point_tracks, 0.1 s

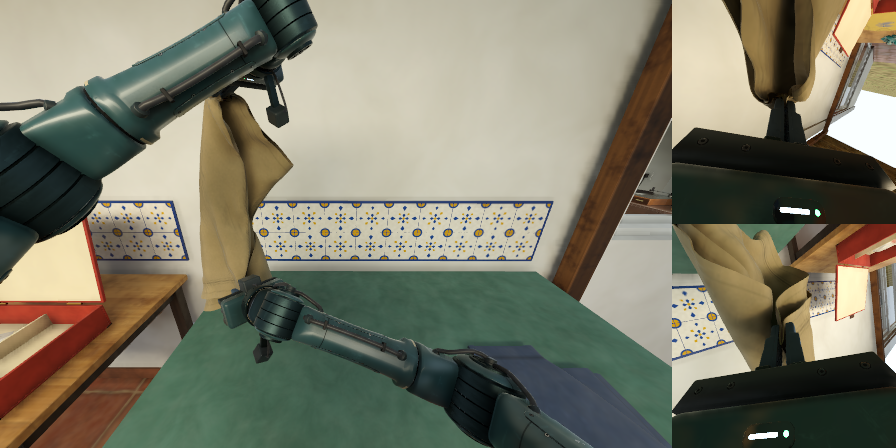R -213 151 507, -62 7 78, -75 23 -62, 7. L -207 -238 404, -71 -3 70, -68 28 -68, 3. Base. Head 0 22. Camera 1420, 0 -93 -38
0: (258.3, 301.9, 0.413)
1: (245.0, 288.8, 0.515)
2: (232.6, 293.8, 0.498)
10: (247.8, 55.1, 0.320)
11: (211.0, 87.3, 0.396)
12: (224.3, 88.9, 0.412)
base: (0.000, 0.000, 0.000)
head: (0.002, 0.386)

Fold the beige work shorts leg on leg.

0: (258.4, 302.1, 0.413)
1: (245.2, 288.8, 0.515)
2: (232.5, 294.0, 0.498)
10: (248.0, 54.8, 0.319)
11: (211.8, 86.9, 0.397)
12: (223.4, 88.3, 0.410)
head: (0.002, 0.389)
